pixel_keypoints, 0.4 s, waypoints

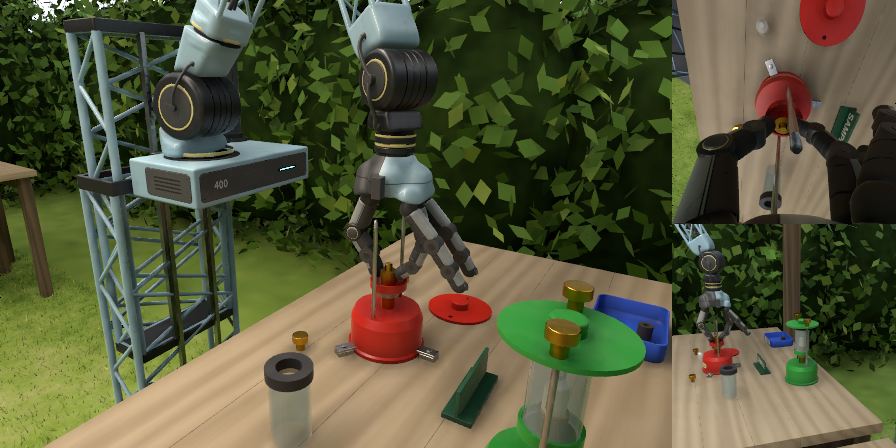R 84 64 737, -1 95 31, 88 15 -45, 20, tips 0 -24 175, 30 116 164, 0 19 177, -30 117 164. Camera 426, 0 -95 -31

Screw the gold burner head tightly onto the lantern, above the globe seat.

R556448500546556497559562503t500527488i500487508m500459477r500489507
